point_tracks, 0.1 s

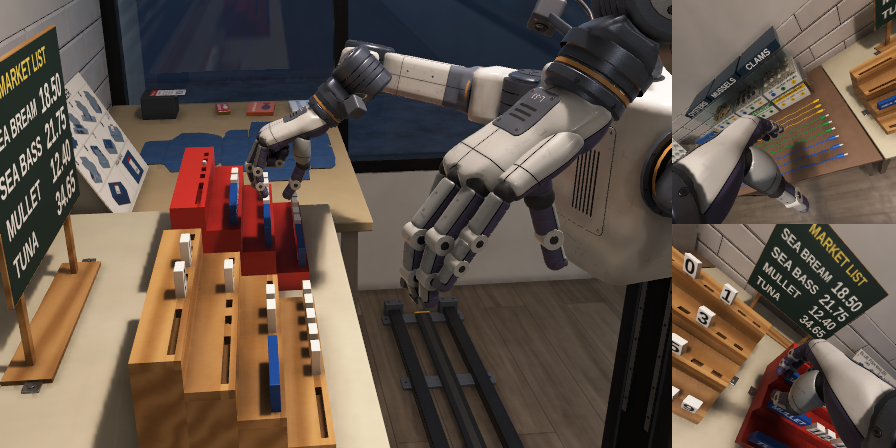R -95 -55 1218, -17 91 37, -98 -12 -17, 22, tips 15 28 125, 23 65 126, 6 66 126, -10 41 65, -22 40 59. L 113 32 577, 1 92 39, 95 -13 28, 96, tips 15 12 123, 21 -106 124, 4 -106 125, -13 -107 122, -28 -104 102. Camera 620, -1 -92 -39
0: (286.2, 115.0, 1.173)
1: (288.2, 190.0, 1.221)
2: (261.6, 186.7, 1.214)
3: (0.015, 0.028, 0.125)
4: (0.023, 0.065, 0.126)
5: (0.006, 0.066, 0.126)
6: (-0.010, 0.041, 0.065)
7: (-0.022, 0.040, 0.059)
10: (498.2, 108.4, 0.530)
11: (553.4, 254.6, 0.593)
12: (414.6, 276.8, 0.560)
13: (0.015, 0.012, 0.123)
14: (0.021, -0.106, 0.124)
15: (0.004, -0.106, 0.125)
16: (-0.013, -0.107, 0.122)
17: (-0.028, -0.104, 0.102)

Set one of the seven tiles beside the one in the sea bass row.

0: (302.6, 139.2, 1.125)
1: (303.3, 216.3, 1.173)
2: (275.7, 212.8, 1.166)
4: (0.023, 0.065, 0.125)
6: (-0.010, 0.040, 0.066)
7: (-0.021, 0.040, 0.059)
10: (498.2, 108.7, 0.530)
11: (553.3, 254.9, 0.593)
12: (414.5, 277.1, 0.560)
